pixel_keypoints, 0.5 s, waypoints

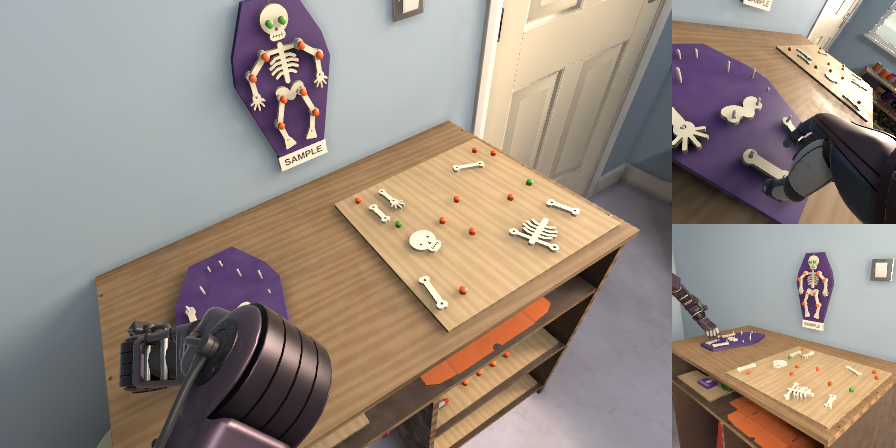R -178 229 669, -5 64 77, 74 -49 46, 29, tips 13 14 105, 13 73 104, 6 37 62, -9 34 55, -18 33 49. Base. Camera 640, -13 -71 -69

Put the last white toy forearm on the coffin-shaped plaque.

R334527413349610424362575433t500500499i500492501m500500500r500500500l500500499 B500500500
